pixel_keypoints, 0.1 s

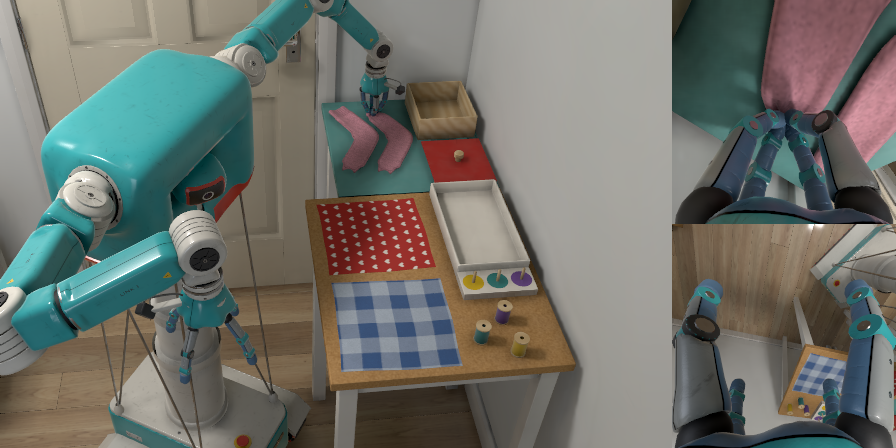R -195 184 1209, -3 74 67, 41 -60 68, 126, tips 0 -73 123, 72 0 123, 0 72 123, -72 0 123. L 108 -330 2260, -2 73 68, 13 68 -72, 0, tips 0 9 123, 6 0 124, 0 -4 126, -6 0 125. Base. Camera 1282, 3 -74 -67

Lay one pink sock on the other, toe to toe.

R369595500t500500500i500500500m500500500r500500500 L538280501536335503535332500t500473479i463500464m500537460r541500462 B500500500
